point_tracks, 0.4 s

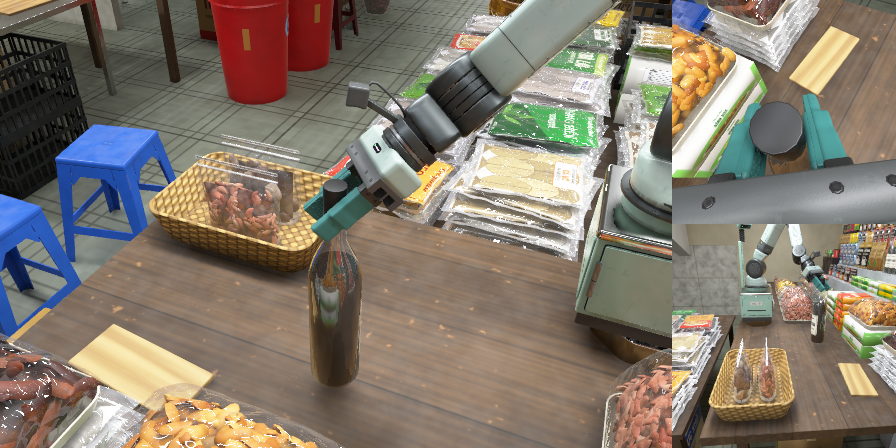R -17 -7 735, -75 62 22, -24 -57 78, 34. Camera 757, 0 -81 -59
0: (396.7, 153.1, 0.708)
1: (325.7, 230.2, 0.714)
2: (315.8, 205.2, 0.755)

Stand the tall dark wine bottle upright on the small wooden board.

0: (342.4, 148.2, 0.708)
1: (268.9, 216.2, 0.728)
2: (266.6, 206.6, 0.745)
